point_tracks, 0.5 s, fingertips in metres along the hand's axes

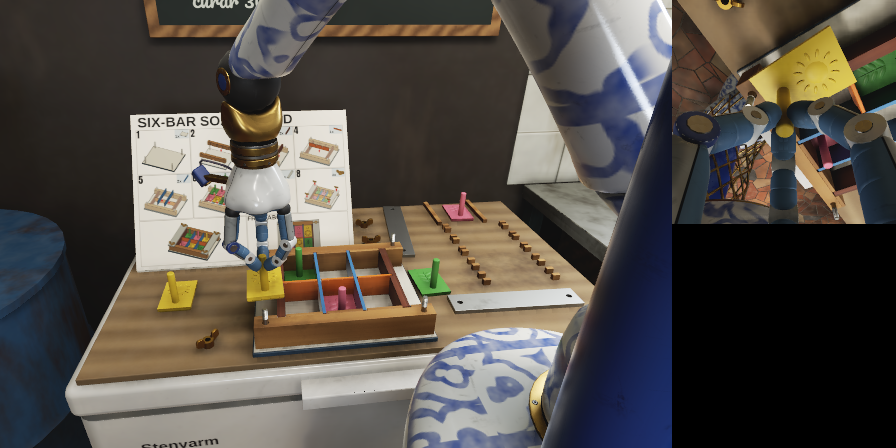R -106 52 636, -1 89 46, 79 -27 54, 5, tips 0 -11 145, 10 6 145, -9 5 145. Base. Camera 1336, 1 -89 -46
0: (255.9, 181.4, 0.580)
1: (253.8, 261.7, 0.629)
2: (269.3, 256.2, 0.643)
3 thumb: (0.000, -0.011, 0.145)
4 index: (0.010, 0.006, 0.145)
5 middle: (-0.009, 0.005, 0.145)
base: (0.000, 0.000, 0.000)

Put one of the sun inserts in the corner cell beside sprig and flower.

0: (299.7, 184.7, 0.585)
1: (292.1, 265.4, 0.631)
2: (312.1, 257.6, 0.650)
3 thumb: (0.000, 0.008, 0.134)
4 index: (-0.014, -0.010, 0.126)
5 middle: (0.014, -0.008, 0.128)
